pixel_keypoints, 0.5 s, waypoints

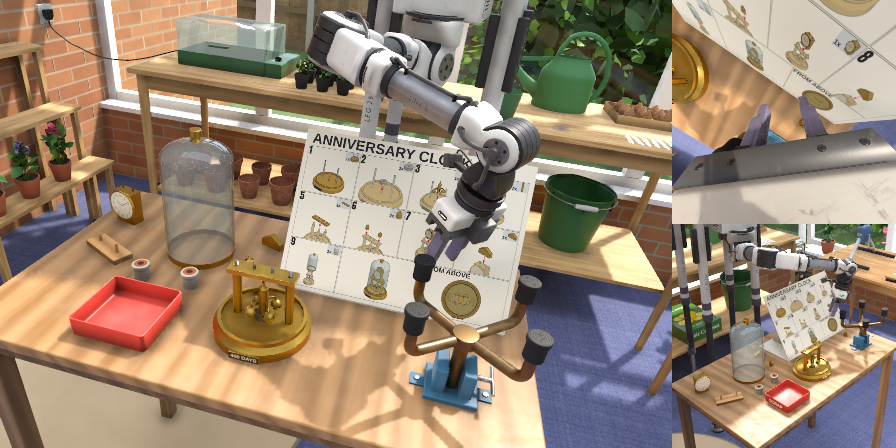R 173 52 794, -25 70 67, 84 -19 51, 40. Base. Camera 567, 9 -86 -50

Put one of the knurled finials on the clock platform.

R651532533614619527649620496
